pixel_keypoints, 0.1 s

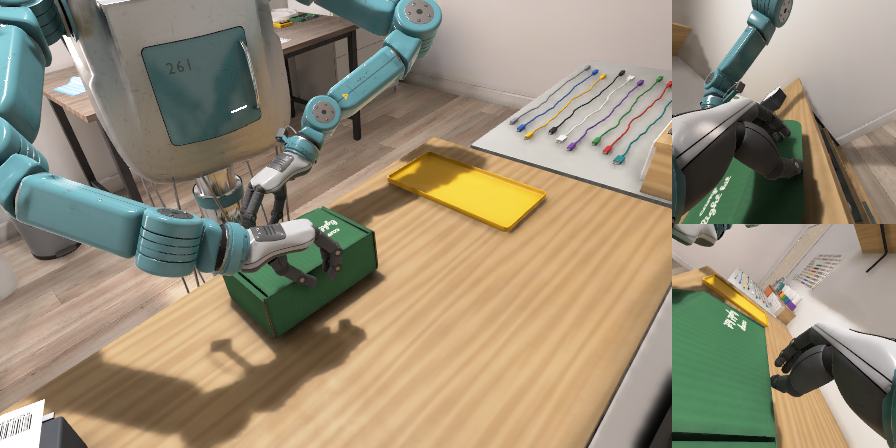R -26 72 649, 45 62 64, 82 -58 -1, 14, tips 15 32 124, 21 61 125, 5 61 125. L -132 3 803, -18 92 35, 53 -21 82, 41, tips 16 -20 124, 22 -75 126, 4 -77 126. Base. Camera 537, -8 -80 -60

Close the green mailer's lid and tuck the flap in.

R438496500471583500493561500t500499500i499500500m500500500 L445417520444510506419514501t499501500i500500500m500498501 B500500500
